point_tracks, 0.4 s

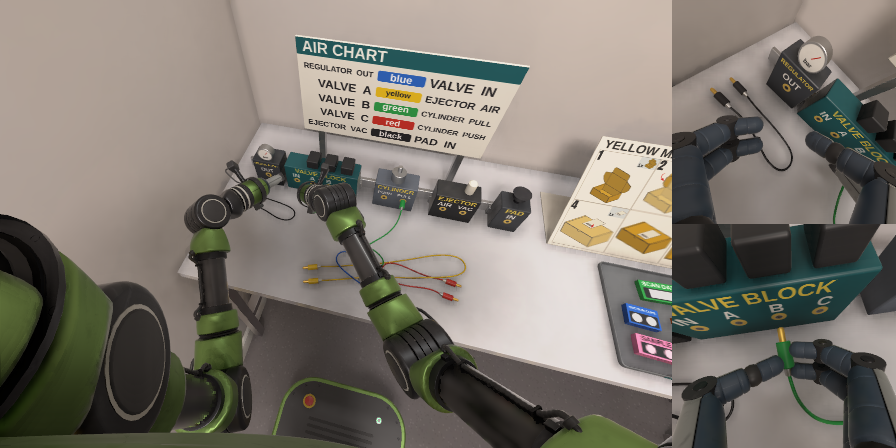R -33 -77 912, 17 -5 98, 95 26 -15, 5, tips 0 -9 126, 12 14 132, -12 13 131. L -199 -100 852, 1 -23 97, 89 -45 -11, 40, tips 0 30 130, 12 -28 131, -12 -28 131. Base. Camera 781, 0 -54 -84
0: (313.8, 194.9, 0.794)
1: (319.5, 195.5, 0.914)
2: (327.6, 197.6, 0.910)
3: (0.000, -0.009, 0.126)
4: (0.012, 0.014, 0.132)
5: (-0.012, 0.013, 0.131)
10: (249.7, 192.1, 0.736)
11: (271.3, 181.0, 0.849)
12: (252.1, 191.3, 0.856)
13: (0.000, 0.030, 0.130)
14: (0.012, -0.028, 0.131)
15: (-0.012, -0.028, 0.131)
base: (0.000, 0.000, 0.000)

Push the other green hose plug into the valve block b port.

0: (313.8, 198.1, 0.807)
1: (320.7, 197.6, 0.926)
2: (327.0, 199.6, 0.923)
3: (0.000, 0.003, 0.119)
4: (0.012, 0.000, 0.124)
5: (-0.012, 0.001, 0.124)
10: (249.7, 192.0, 0.736)
11: (271.4, 180.9, 0.849)
12: (252.0, 191.3, 0.856)
